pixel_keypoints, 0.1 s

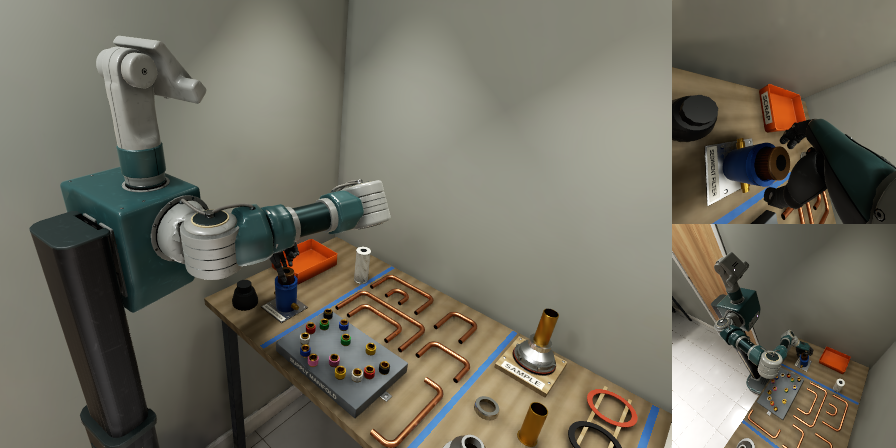R -153 142 1276, 26 86 43, 1 -45 89, 68, tips 15 5 124, 24 88 125, 6 88 125, -10 40 66, -22 39 59. Base. Camera 1711, 5 -88 -47

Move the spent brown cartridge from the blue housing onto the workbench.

R436523504447583508451562501t500500500i500500500m500500500r500500500l500499499 B500500500
